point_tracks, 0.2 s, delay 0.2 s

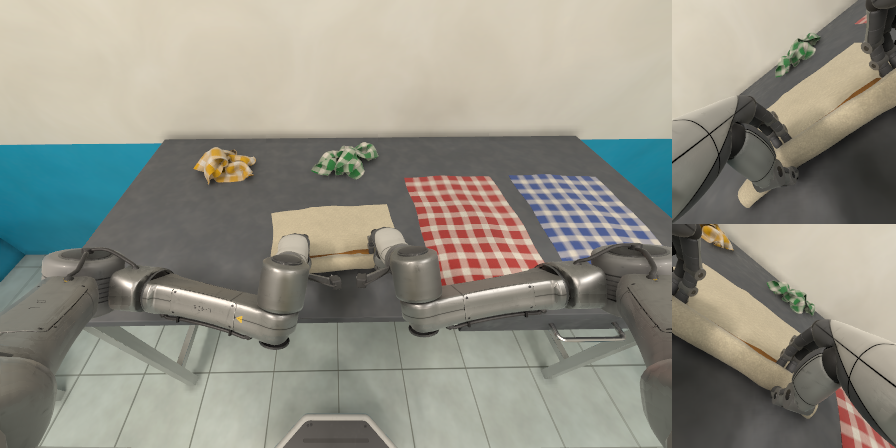R 102 88 675, -2 50 87, -8 -87 49, 28, tips 15 31 133, 25 74 135, 7 75 134, -11 73 131. L -81 101 664, -2 50 86, 9 86 -50, 35, tips 14 -26 134, 25 -76 135, 6 -78 135, -11 -75 131. Base. Head 0 48. Camera 1387, 0 -67 -75
0: (384.2, 236.3, 0.571)
1: (377.0, 266.9, 0.663)
2: (374.0, 249.2, 0.687)
3: (0.015, 0.031, 0.133)
4: (0.025, 0.074, 0.135)
5: (0.007, 0.075, 0.134)
6: (-0.011, 0.073, 0.131)
10: (297.2, 242.4, 0.561)
11: (302.4, 274.4, 0.651)
12: (301.9, 253.6, 0.678)
13: (0.014, -0.026, 0.134)
14: (0.025, -0.076, 0.135)
15: (0.006, -0.078, 0.135)
16: (-0.011, -0.075, 0.131)
base: (0.000, 0.000, 0.000)
head: (0.001, 0.838)

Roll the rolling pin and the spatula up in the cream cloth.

0: (384.2, 236.3, 0.571)
1: (376.5, 263.9, 0.667)
2: (374.5, 252.0, 0.683)
3: (0.014, 0.027, 0.134)
4: (0.025, 0.075, 0.136)
5: (0.007, 0.076, 0.135)
6: (-0.011, 0.075, 0.131)
10: (297.2, 242.4, 0.561)
11: (302.3, 270.2, 0.656)
12: (302.0, 257.5, 0.673)
13: (0.016, -0.039, 0.131)
14: (0.025, -0.068, 0.133)
15: (0.006, -0.074, 0.134)
16: (-0.011, -0.071, 0.131)
head: (-0.001, 0.837)
